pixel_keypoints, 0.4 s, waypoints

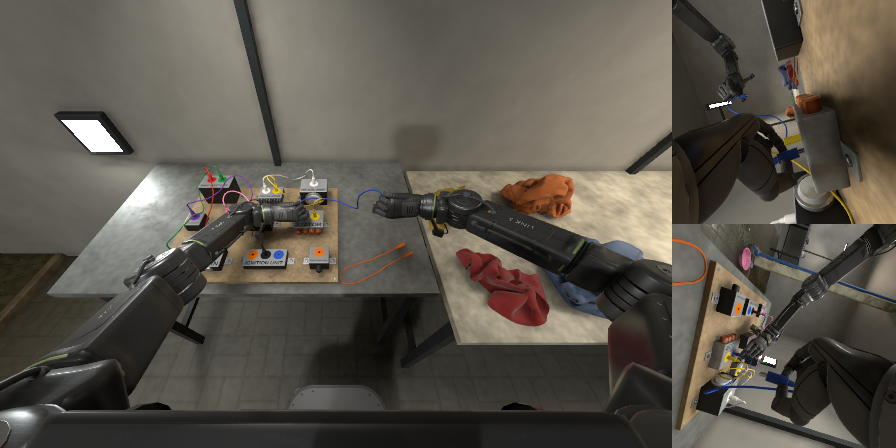R 116 -57 612, -49 -34 80, -87 26 -42, 1, tips 13 29 90, 16 47 91, 5 38 52, -9 35 47, -18 35 43. L -110 -48 772, 50 -33 80, -87 -19 46, 1, tips 15 -30 90, 16 -49 92, 5 -38 52, -8 -36 46, -18 -35 42. Base. Head 0 50. Camera 621, 0 -64 -77

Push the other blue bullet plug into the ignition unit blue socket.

R575488501543466498539468504t503515492i502487491m500500500r500500500l500500500 L444496506467479503469480509t503487493i502514491m500500500r500501501l501501501 B500500500 E499500
